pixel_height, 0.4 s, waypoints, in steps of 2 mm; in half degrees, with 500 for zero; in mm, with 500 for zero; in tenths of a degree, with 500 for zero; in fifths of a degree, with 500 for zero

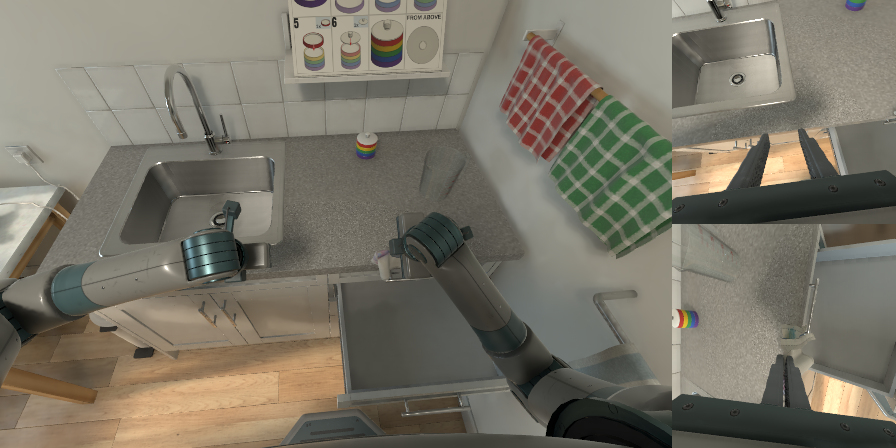R 151 631 404, -4 88 47, 7 48 -88, 4. L -196 608 366, -4 87 50, 100 0 9, 50. Base. Head -5 52. Camera 1660, 0 79 61, 100 0 0

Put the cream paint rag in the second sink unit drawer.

R401280486502500500502 L251258525 B500500500
